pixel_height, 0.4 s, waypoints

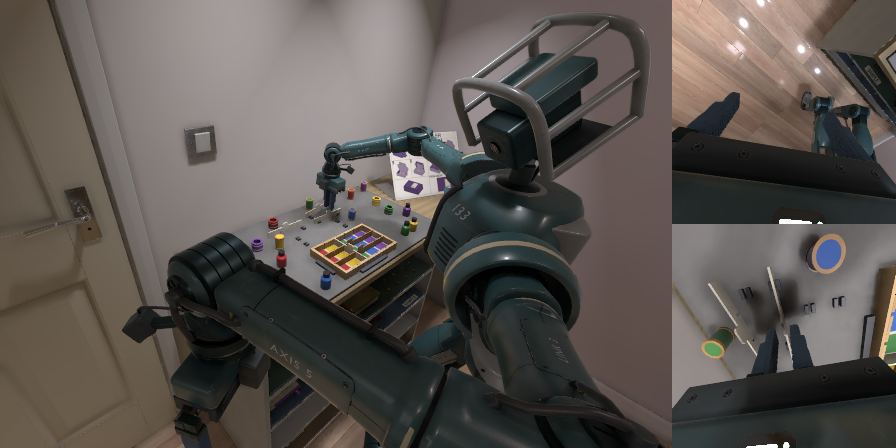R 18 577 1113, 0 100 0, 71 0 -71, 17. L -95 404 228, 0 100 0, 28 0 96, 110. Base. Camera 650, 4 51 86, 100 -8 0

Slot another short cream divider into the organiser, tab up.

R327210044500500500500 L233404246 B500500500
